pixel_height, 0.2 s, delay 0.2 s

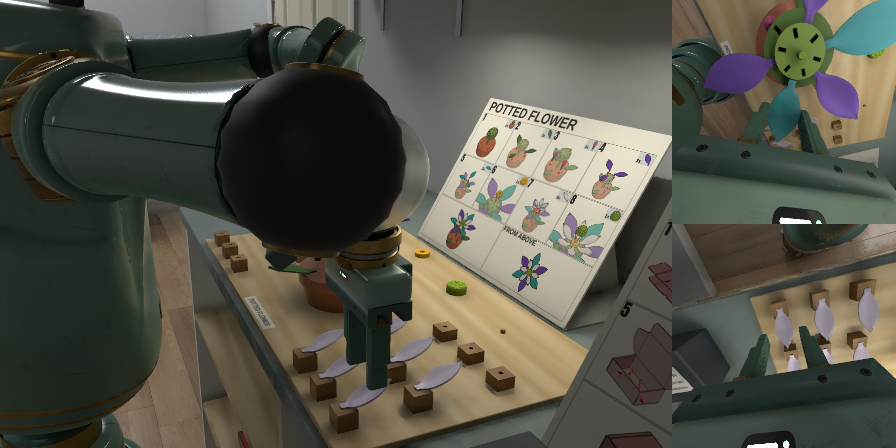R 30 356 585, 1 100 0, -38 0 93, 42. L -3 266 821, 1 100 -3, 99 -1 -13, 41. Base. Camera 434, 0 32 95, 100 1 0

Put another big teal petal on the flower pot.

R365363077 L334218160499500500492 B500500500
